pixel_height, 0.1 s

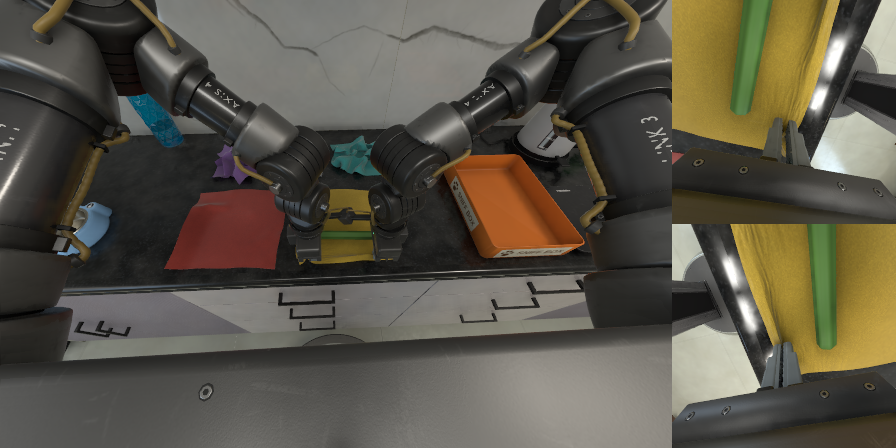R 103 503 249, 0 100 0, -4 0 100, 2. L -56 502 248, 0 100 -1, 5 -1 -100, 7. Base. Head -3 56. Camera 517, 0 83 56, 100 0 0

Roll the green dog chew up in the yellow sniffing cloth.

R377250022498500500498 L312251022498500501499 B500500500
